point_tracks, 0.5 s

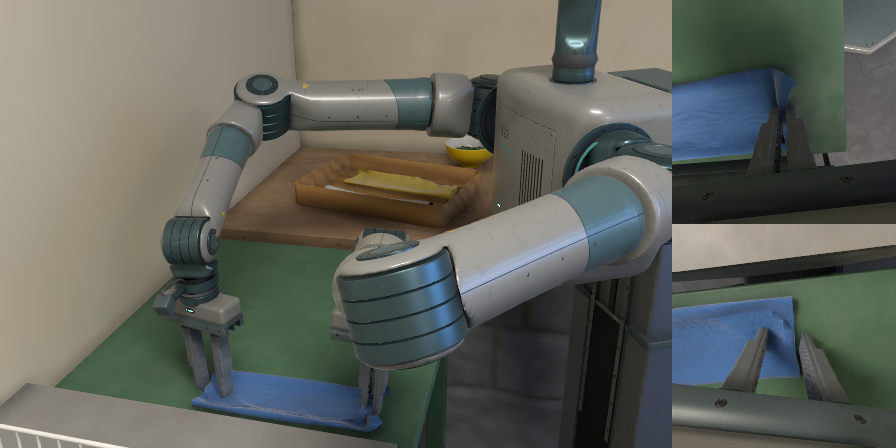R -202 265 1133, 7 92 38, -85 -14 50, 40. L 55 277 1056, -4 91 42, 96 16 -24, 7. Base. Camera 694, -4 -92 -39
0: (202.3, 320.0, 1.088)
1: (226.8, 387.8, 1.118)
2: (199.1, 378.6, 1.148)
10: (375.6, 337.1, 1.006)
11: (379.0, 404.4, 1.053)
12: (361.8, 400.5, 1.060)
base: (0.000, 0.000, 0.000)

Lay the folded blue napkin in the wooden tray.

0: (205.8, 322.3, 1.084)
1: (221.8, 387.1, 1.124)
2: (212.5, 384.1, 1.134)
10: (375.4, 337.3, 1.007)
11: (376.5, 404.0, 1.054)
12: (363.9, 401.2, 1.059)
